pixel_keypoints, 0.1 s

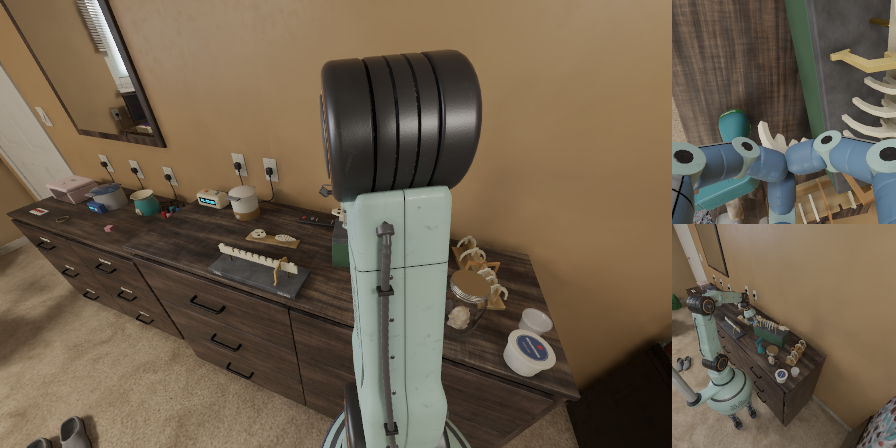R 75 5 696, 21 71 67, 74 -56 36, 2, tips 0 -6 131, 10 4 133, -10 4 133. Base. Head -64 36. Camera 1580, 0 -81 -59

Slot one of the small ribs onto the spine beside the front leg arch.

R499456508505507512508502509t500501500i485497489m515498489 B500500500
